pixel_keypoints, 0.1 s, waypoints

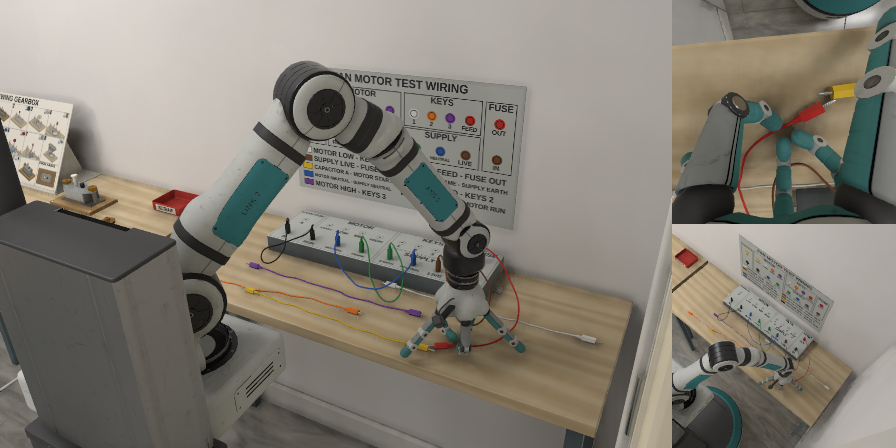R 249 243 1247, 5 88 46, -1 -46 89, 17, tips 0 -17 133, 113 -36 129, 10 13 132, -10 13 132, -113 -37 129. Base. Camera 814, -5 -88 -46

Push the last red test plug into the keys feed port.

R624611504623693502619673506i500500500m500500500r500500500l500500500 B500500500
